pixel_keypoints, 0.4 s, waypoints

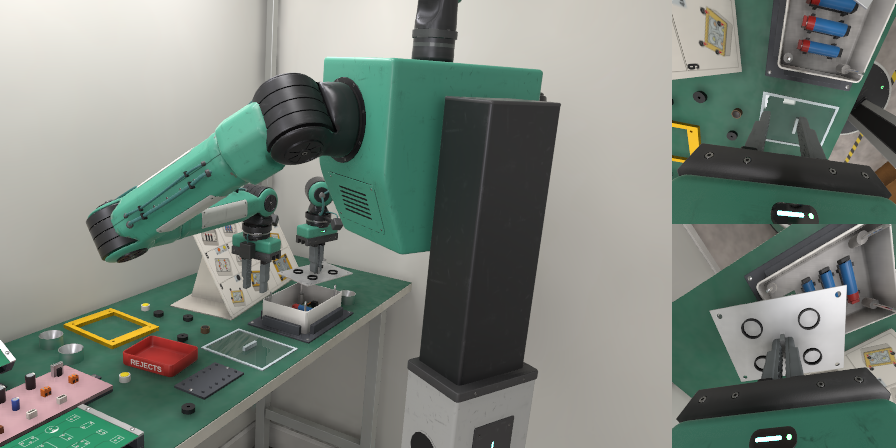R -55 116 1638, -5 97 25, -72 14 -68, 5. L -194 146 1449, -6 97 24, 87 17 -46, 38. Base. Camera 635, 6 -97 -24

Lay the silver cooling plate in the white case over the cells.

R464508457464572457461575458 L380547444390626445370617446 B500500500
